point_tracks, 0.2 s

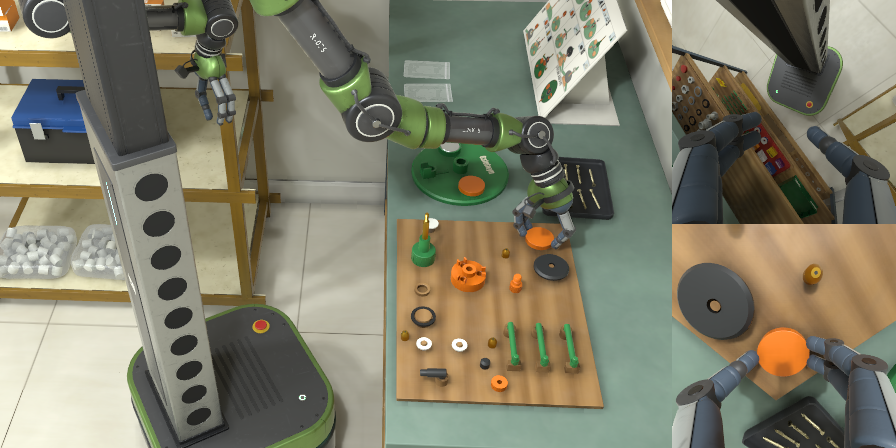R 421 21 1762, -1 72 70, -78 -44 44, 51, tips 0 -36 145, 12 32 147, -12 32 146. L -270 -246 1932, 10 93 35, -62 -21 75, 50, tips 0 34 145, 12 -33 146, -12 -33 146. Base. Camera 2118, -1 -72 -69
0: (550.1, 189.9, 1.678)
1: (554.8, 240.9, 1.746)
2: (524.2, 225.6, 1.777)
3: (0.000, -0.036, 0.145)
4: (0.012, 0.032, 0.147)
5: (-0.012, 0.032, 0.146)
10: (207.2, 61.3, 1.891)
11: (207.4, 112.5, 1.959)
12: (223.5, 116.1, 1.906)
13: (0.000, 0.034, 0.145)
14: (0.012, -0.033, 0.146)
15: (-0.012, -0.033, 0.146)
base: (0.000, 0.000, 0.000)

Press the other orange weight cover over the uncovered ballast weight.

0: (544.6, 172.0, 1.674)
1: (546.5, 221.9, 1.746)
2: (521.8, 210.6, 1.770)
3: (0.000, -0.029, 0.144)
4: (0.012, 0.026, 0.146)
5: (-0.012, 0.026, 0.146)
10: (207.1, 61.3, 1.890)
11: (207.4, 112.5, 1.958)
12: (223.4, 116.2, 1.906)
13: (0.000, 0.034, 0.146)
